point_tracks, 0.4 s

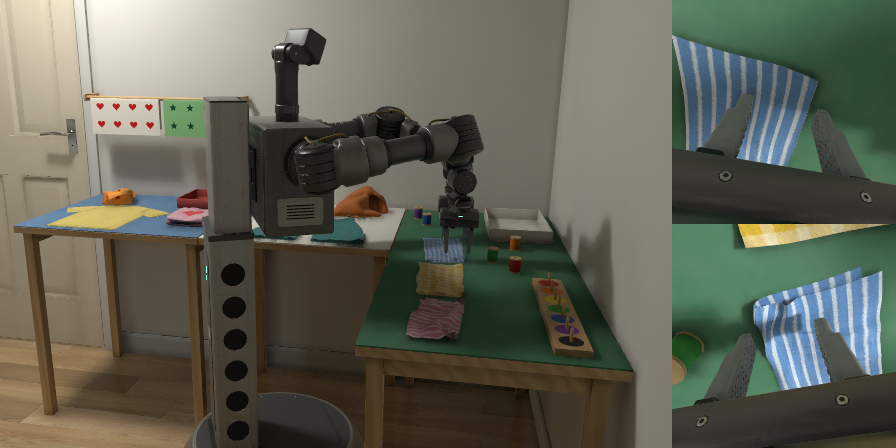R 362 74 1883, -2 97 25, -99 -5 13, 55. L 385 31 2055, -1 97 25, 99 4 -12, 55. Base. Camera 1332, 1 -97 -25
0: (458.8, 208.8, 1.853)
1: (469.0, 248.6, 1.878)
2: (443.5, 247.3, 1.888)
10: (455.2, 196.3, 2.026)
11: (464.9, 232.9, 2.051)
12: (441.5, 231.9, 2.060)
base: (0.000, 0.000, 0.000)

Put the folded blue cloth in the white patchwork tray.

0: (458.2, 214.8, 1.858)
1: (468.4, 254.4, 1.883)
2: (442.9, 253.0, 1.893)
10: (454.8, 201.9, 2.031)
11: (464.4, 238.3, 2.056)
12: (441.0, 237.3, 2.065)
